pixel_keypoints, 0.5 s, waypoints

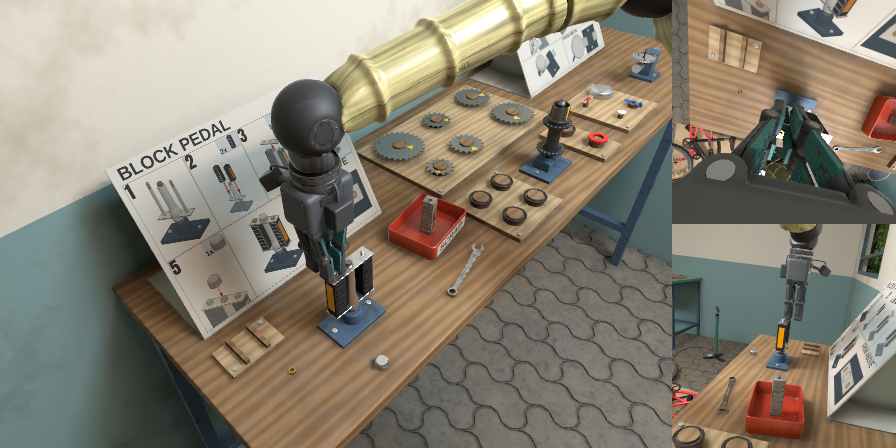R -15 54 726, 6 75 66, 72 -49 49, 9. Camera 667, -6 -75 -66

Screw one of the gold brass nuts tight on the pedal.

R477459487481574476489541501
